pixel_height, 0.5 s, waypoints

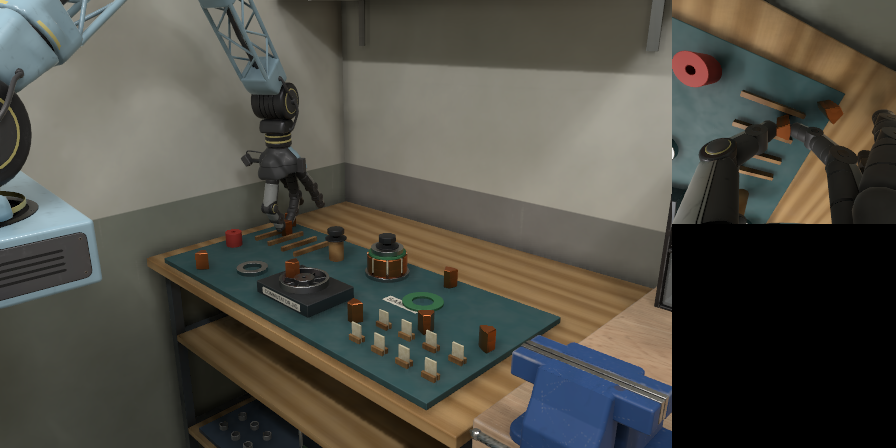R -132 443 1366, 2 100 4, 48 -4 88, 15, tips 0 -21 176, 30 116 164, 0 17 178, -30 116 164. Camera 497, -1 32 95, 100 3 0

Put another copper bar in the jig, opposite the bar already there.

R286202106500529500486t500510497i500485510m500485494r500485510
